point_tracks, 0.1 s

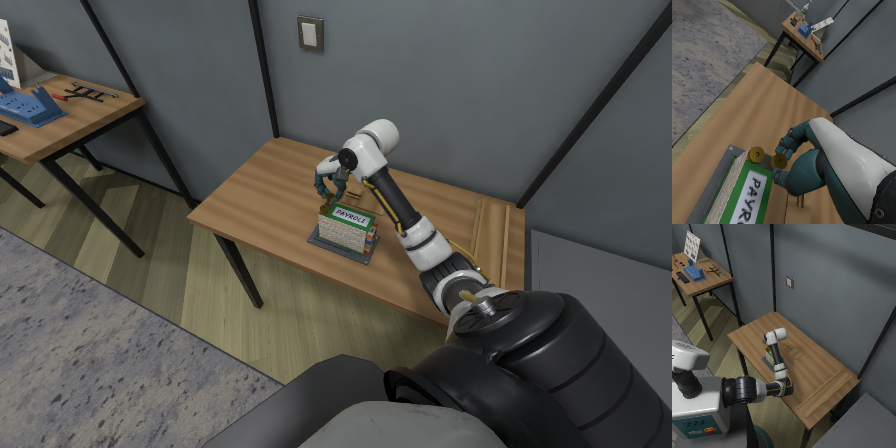R -13 -78 723, 0 64 77, -84 -43 35, 18, tips 15 30 124, 24 64 125, 7 63 125, -10 42 57, -22 41 51. Base. Head -34 49. Camera 660, 1 -64 -77
0: (329.5, 157.0, 0.631)
1: (336.0, 196.7, 0.717)
2: (324.2, 191.2, 0.730)
3: (0.015, 0.030, 0.124)
4: (0.024, 0.064, 0.125)
5: (0.007, 0.063, 0.125)
6: (-0.010, 0.042, 0.057)
7: (-0.022, 0.041, 0.051)
base: (0.000, 0.000, 0.000)
head: (-0.598, 0.849)

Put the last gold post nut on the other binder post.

0: (329.4, 159.0, 0.636)
1: (333.5, 197.2, 0.724)
2: (326.4, 193.8, 0.732)
3: (0.016, 0.038, 0.122)
4: (0.023, 0.059, 0.124)
5: (0.006, 0.060, 0.124)
7: (-0.021, 0.041, 0.052)
head: (-0.597, 0.849)
